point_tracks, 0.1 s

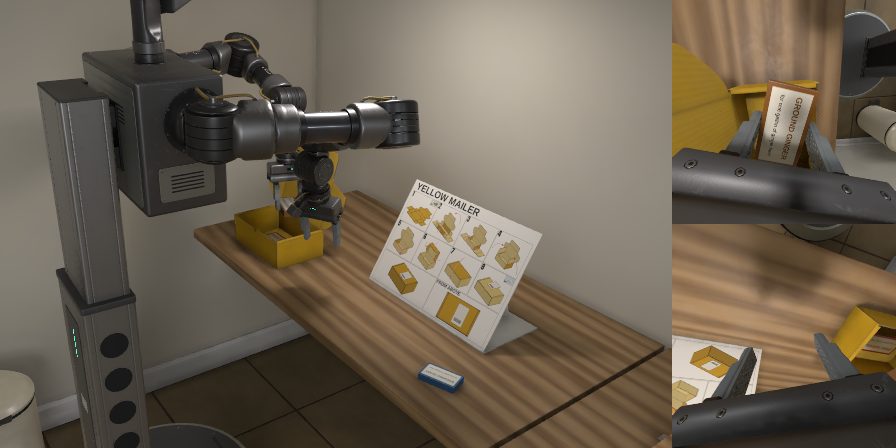R -36 35 1713, 8 80 59, -90 -20 39, 74. L -131 -54 1881, 1 95 31, -95 11 -31, 54. Base. Camera 887, 3 -91 -41
0: (316.2, 197.6, 1.643)
1: (337.5, 240.5, 1.695)
2: (304.6, 232.8, 1.732)
10: (287.0, 161.3, 1.844)
11: (275.2, 204.8, 1.870)
12: (300.9, 202.2, 1.892)
base: (0.000, 0.000, 0.000)

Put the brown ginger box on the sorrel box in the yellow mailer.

0: (316.1, 197.6, 1.642)
1: (337.4, 240.5, 1.695)
2: (304.5, 232.8, 1.732)
10: (286.8, 161.3, 1.843)
11: (275.8, 204.6, 1.870)
12: (300.1, 202.2, 1.892)
base: (0.004, 0.000, 0.109)
